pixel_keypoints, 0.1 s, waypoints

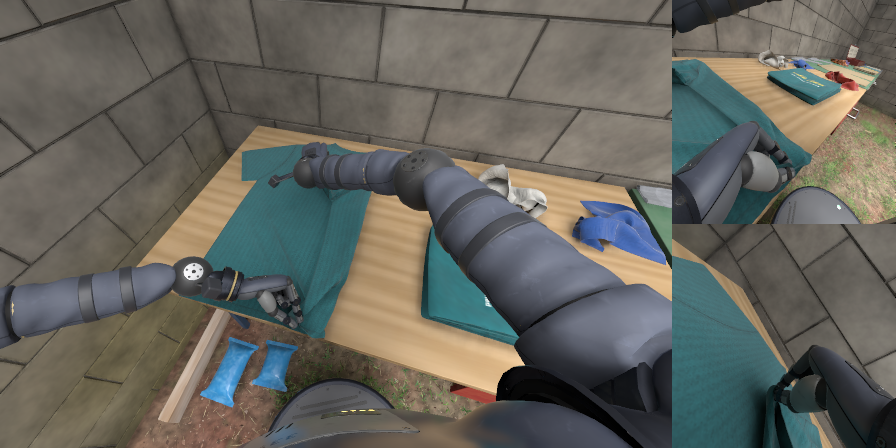R -59 -189 835, 24 16 96, -21 -95 21, 0, tips 15 39 126, 16 54 126, 7 45 63, -10 43 56, -22 42 51. L -85 201 546, 52 83 19, -72 55 -42, 0, tips 15 -37 125, 17 -51 126, 6 -45 63, -10 -43 56, -22 -42 50. Base. Head -10 52. Camera 1388, 0 -62 -79

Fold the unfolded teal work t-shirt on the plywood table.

R466395520481420518480412517t504536482i507465481m500499501r500500500l501499501 L425576521454647512461637512t504465483i507533481m500500501r500500500l500500500 B500500500 E502500
